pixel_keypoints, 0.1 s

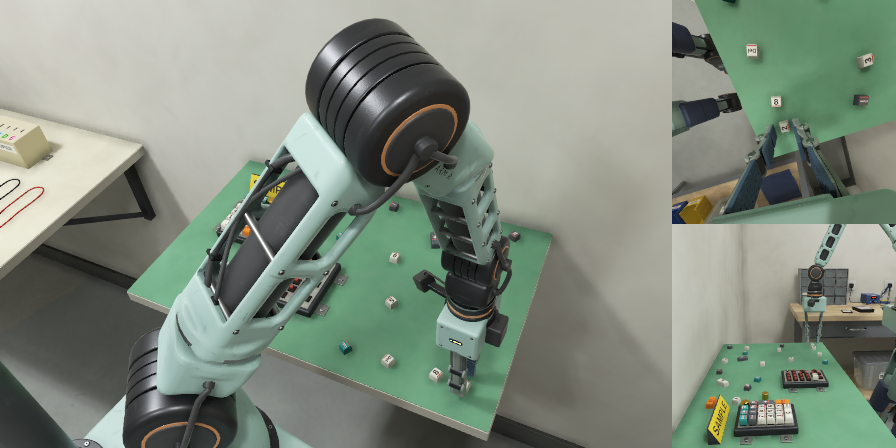R 201 238 900, 10 72 69, 51 -63 58, 29. Base. Camera 847, -10 -72 -69

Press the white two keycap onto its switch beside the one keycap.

R629660509618745508630708508 B500500500
